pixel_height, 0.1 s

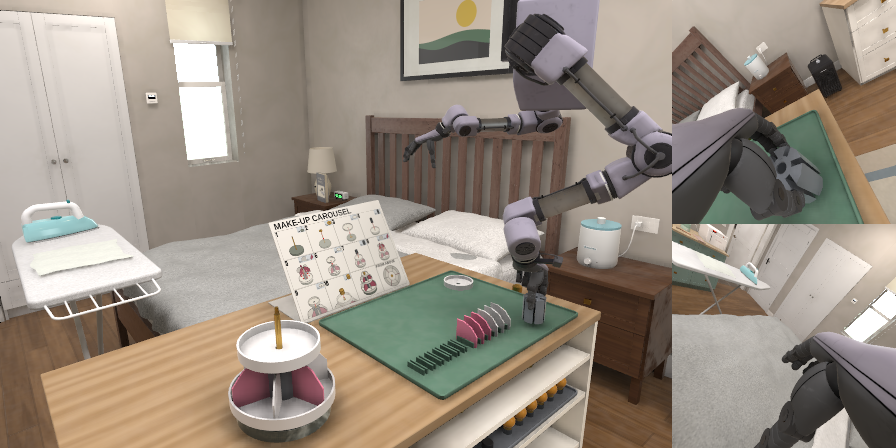R 322 258 1826, -18 98 6, -87 -19 45, 96, tips 15 -12 123, 26 105 124, 5 106 125, -16 106 122, -40 102 103. L 502 529 1110, 0 100 0, -61 0 -79, 49, tips 15 -14 124, 23 -79 125, 5 -78 125, -11 -40 61, -27 -37 56. Base. Camera 603, -1 26 96, 100 4 0

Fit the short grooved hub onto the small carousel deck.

R419161345500500500500t500500500 L533290101500500499485t501482497i499509499m500510498r500500498l500500499 B500500500
